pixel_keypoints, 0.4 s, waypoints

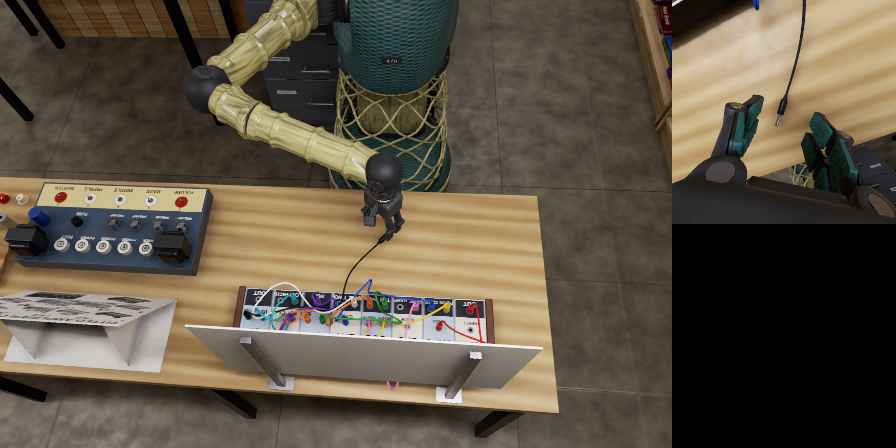R 119 -4 1366, 6 47 88, -71 -60 37, 62. Base. Camera 2160, -7 -46 -88

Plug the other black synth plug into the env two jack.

R546480540558526538535498537 B500500500
